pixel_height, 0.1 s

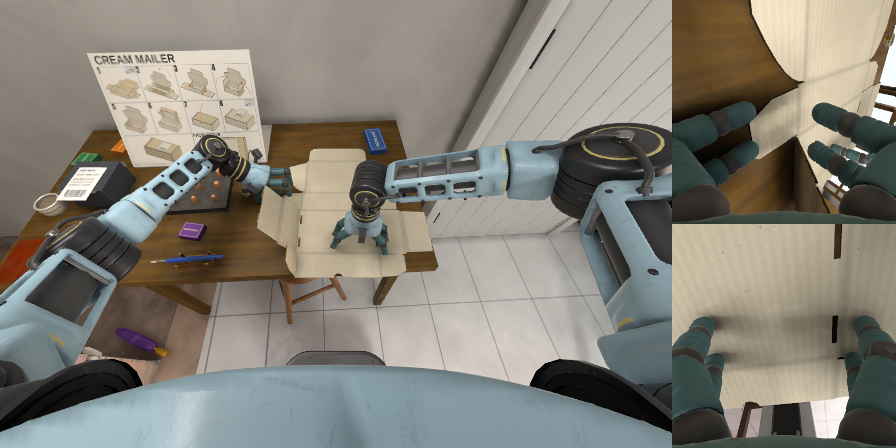R 62 567 300, 0 100 0, 99 0 -14, 112, tips 19 -66 131, 19 66 131, -19 66 131, -19 -66 131. L -138 562 450, 69 72 3, 72 -69 -4, 39, tips 19 28 112, 19 -28 112, -19 -29 113, -19 28 112. Base. Head 0 58. Camera 581, 0 85 53, 100 0 0

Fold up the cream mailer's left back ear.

R359242007500500500489t500502501i500493503m500495502r500503502 L288192029499500500501t500500500i500500500m500500500r500500500 E500499
